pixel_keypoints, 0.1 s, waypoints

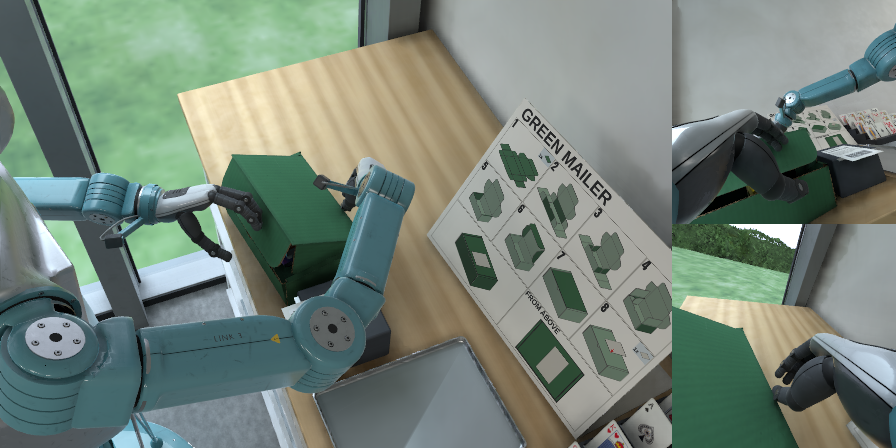R 19 -41 1320, -39 44 81, 35 -74 57, 12, tips 13 37 123, 21 63 125, 4 64 125. L -152 23 1219, 74 64 19, -66 67 34, 59, tips 16 -9 124, 21 -84 125, 5 -82 125. Base. Camera 1908, -1 -62 -79

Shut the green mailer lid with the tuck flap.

R538412501503480498512451504t504486503i500501500m500501500 L346446501388545501421493500t500500500i500500500m499495501 B500499500
